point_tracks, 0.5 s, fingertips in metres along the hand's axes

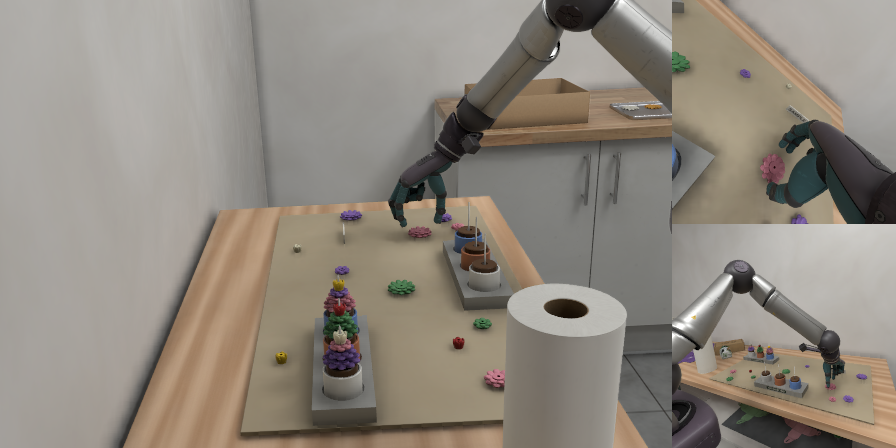R 169 -12 1480, 5 93 36, -100 5 1, 54, tips 15 13 125, 24 81 126, 6 81 126, -10 40 66, -22 40 59. Base. Camera 575, -5 -93 -36
0: (418.4, 159.6, 1.437)
1: (437.5, 216.1, 1.479)
2: (400.9, 218.1, 1.480)
3 thumb: (0.015, 0.013, 0.125)
4 index: (0.024, 0.081, 0.126)
5 middle: (0.006, 0.081, 0.126)
6 ring: (-0.010, 0.040, 0.066)
7 little: (-0.022, 0.040, 0.059)
base: (0.000, 0.000, 0.000)

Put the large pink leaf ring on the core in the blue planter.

0: (417.8, 161.5, 1.441)
1: (436.8, 217.8, 1.483)
2: (400.2, 219.6, 1.484)
4 index: (0.024, 0.082, 0.126)
6 ring: (-0.010, 0.041, 0.066)
7 little: (-0.021, 0.040, 0.059)
